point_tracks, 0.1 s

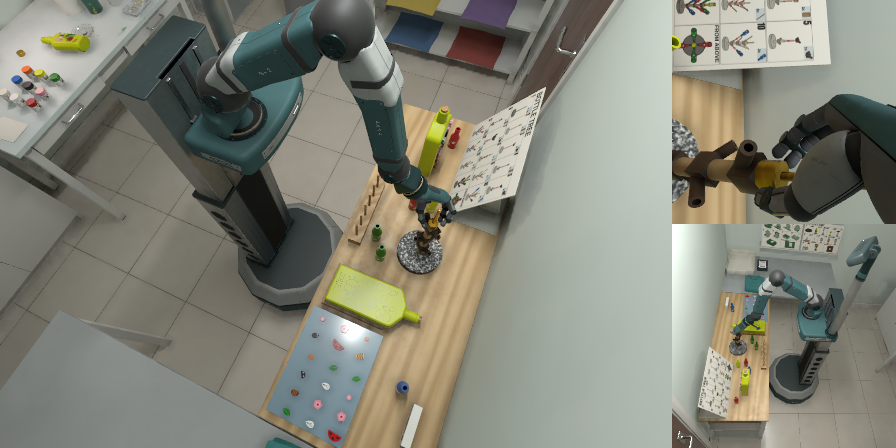R 267 -6 980, 12 78 61, 97 -23 9, 33, tips 15 23 125, 21 70 125, 4 71 125. Base. Camera 1163, -6 -40 -91
0: (434.4, 183.6, 0.906)
1: (423.2, 222.8, 0.978)
2: (441.3, 218.5, 0.983)
3: (0.015, 0.023, 0.125)
4: (0.021, 0.070, 0.125)
5: (0.004, 0.071, 0.125)
base: (0.000, 0.000, 0.000)

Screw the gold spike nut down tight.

0: (434.4, 183.7, 0.906)
1: (424.4, 222.5, 0.978)
2: (439.9, 218.8, 0.982)
3: (0.015, 0.029, 0.125)
4: (0.021, 0.066, 0.125)
5: (0.004, 0.066, 0.125)
